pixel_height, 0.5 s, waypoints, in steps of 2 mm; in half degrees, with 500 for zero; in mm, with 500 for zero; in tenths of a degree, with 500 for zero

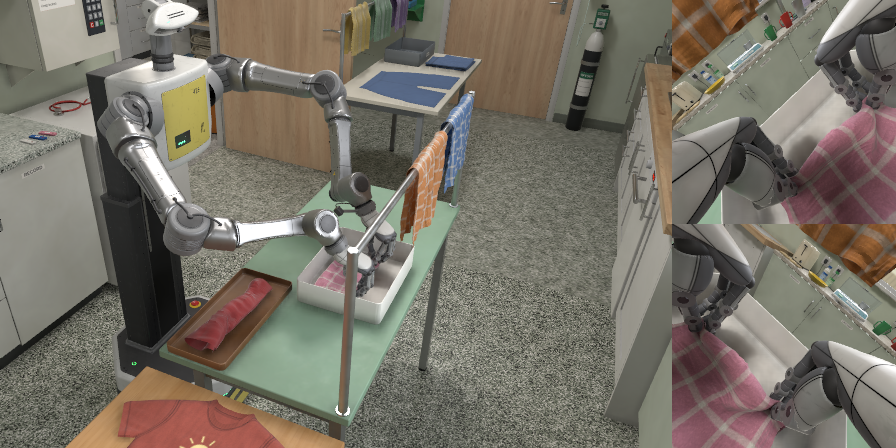R 99 984 1297, 0 100 0, 98 0 -19, 0, tips 16 38 135, 26 52 135, 7 54 136, -12 51 131. L 163 983 1444, 0 100 0, -82 0 58, 0, tips 16 -38 135, 27 -51 135, 7 -54 137, -11 -51 131. Base. Camera 1847, 2 51 86, 100 -4 0

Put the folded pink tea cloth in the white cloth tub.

R362293425500500499500t504531487i493484492m498491495r500500500 L380263425500500499500t504468487i493514494m498511494r500499500 B500500500
